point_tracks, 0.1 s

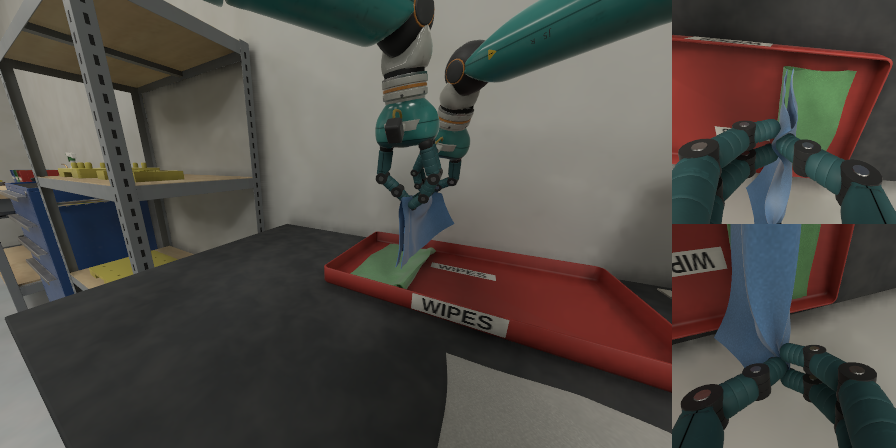R 218 -85 525, 2 69 72, -82 -40 41, 0, tips 0 -7 143, 12 5 146, -12 4 145. L 121 -43 378, 16 89 43, -86 -8 50, 0, tips 0 3 141, 12 -11 145, -12 -11 145. Base. Head 5 15. Camera 234, 0 -97 -26
0: (444.9, 137.4, 0.439)
1: (432.1, 188.4, 0.521)
2: (423.6, 185.5, 0.530)
3: (0.000, -0.007, 0.143)
4: (0.012, 0.005, 0.146)
5: (-0.012, 0.004, 0.145)
10: (404.3, 120.5, 0.326)
11: (400.5, 197.5, 0.383)
12: (412.6, 197.8, 0.373)
13: (0.000, 0.003, 0.141)
14: (0.012, -0.011, 0.145)
15: (-0.012, -0.011, 0.145)
base: (0.000, 0.000, 0.000)
head: (0.088, 0.262)

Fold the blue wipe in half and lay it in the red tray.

0: (444.7, 137.4, 0.439)
1: (432.0, 188.3, 0.522)
2: (423.5, 185.5, 0.530)
3: (0.000, 0.009, 0.134)
4: (0.012, -0.010, 0.138)
5: (-0.012, -0.010, 0.138)
10: (403.9, 120.2, 0.326)
11: (400.2, 197.3, 0.383)
12: (412.3, 197.6, 0.373)
13: (0.000, -0.011, 0.133)
14: (0.012, 0.002, 0.139)
15: (-0.012, 0.002, 0.139)
